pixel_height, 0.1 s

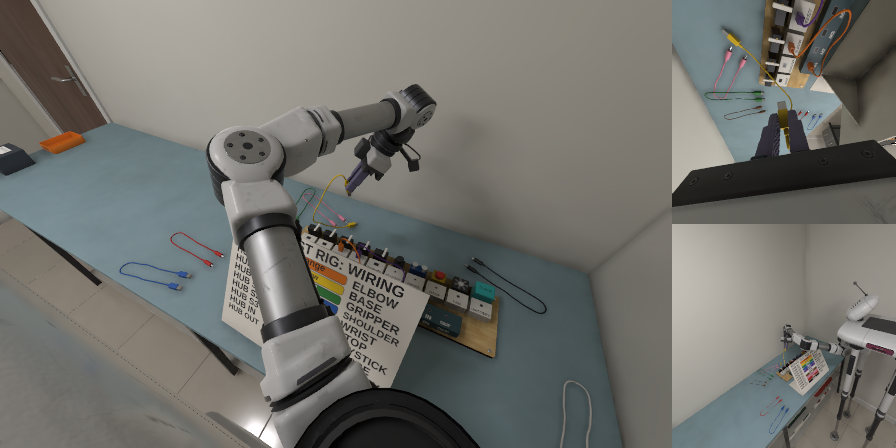R 38 396 534, -53 85 1, -3 0 -100, 13. Base. Camera 644, 0 71 71, 100 0 0

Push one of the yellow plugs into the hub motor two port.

R347195219500485503487 B500500500
